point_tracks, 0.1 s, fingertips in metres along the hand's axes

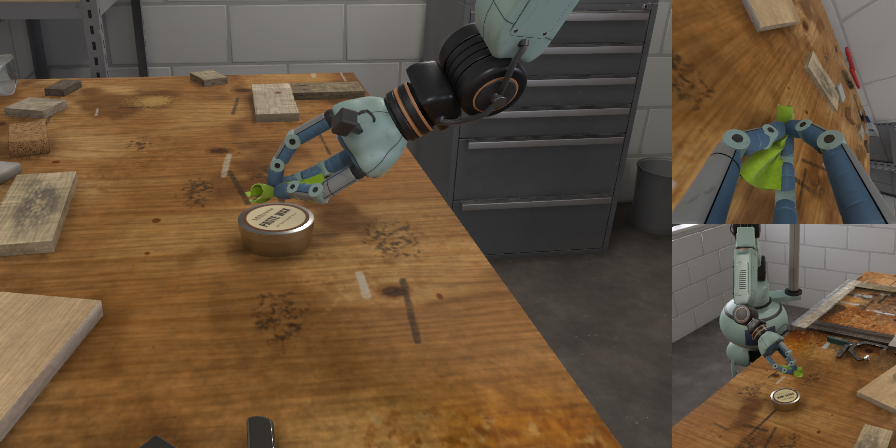R -59 -46 782, -84 46 29, -21 -76 61, 1, tips 0 -7 147, 7 4 148, -7 7 148. Camera 401, 1 -90 -43
0: (373.1, 131.3, 0.748)
1: (284.9, 189.7, 0.775)
2: (282.0, 176.4, 0.788)
3 thumb: (0.000, -0.007, 0.147)
4 index: (0.007, 0.004, 0.148)
5 middle: (-0.007, 0.007, 0.148)

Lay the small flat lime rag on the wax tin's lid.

0: (362.4, 136.6, 0.788)
1: (279.5, 198.2, 0.810)
2: (274.8, 168.3, 0.840)
3 thumb: (0.000, 0.017, 0.131)
4 index: (-0.023, -0.013, 0.122)
5 middle: (0.024, -0.014, 0.121)
